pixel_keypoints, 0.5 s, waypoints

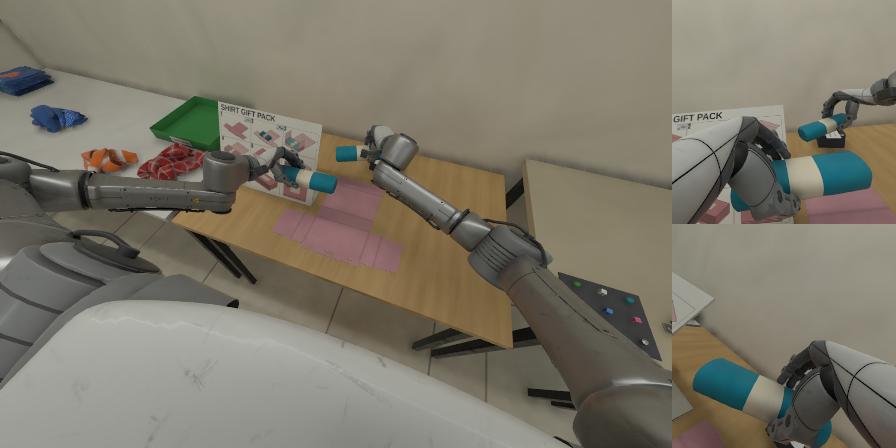R 119 -264 799, -18 16 97, 3 -98 17, 49, tips 13 15 134, 25 79 136, 6 82 135, -11 84 131. L -120 -153 697, 56 35 75, -12 93 -35, 51, tips 13 -16 134, 25 -80 136, 7 -86 135, -11 -89 131. Base. Head 21 56. Camera 706, 0 -55 -83

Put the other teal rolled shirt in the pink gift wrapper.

R545360499532399501532378498t496522496i499490498m500493498r500498500 L468459615490496598494474589t497479496i499511498m500507499r500502500 B500500500
